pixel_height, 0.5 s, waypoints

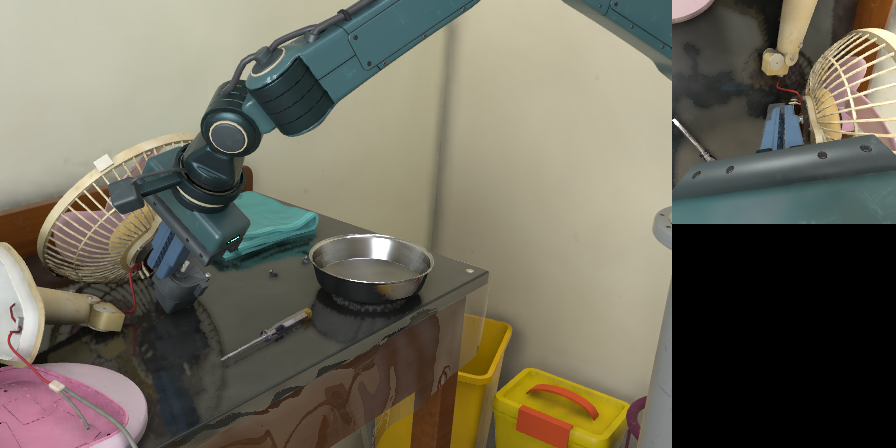R -168 353 811, -40 82 41, -70 -56 45, 5. Camera 426, 1 35 94, 100 -4 0

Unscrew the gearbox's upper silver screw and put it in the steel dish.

R163262071511476488495
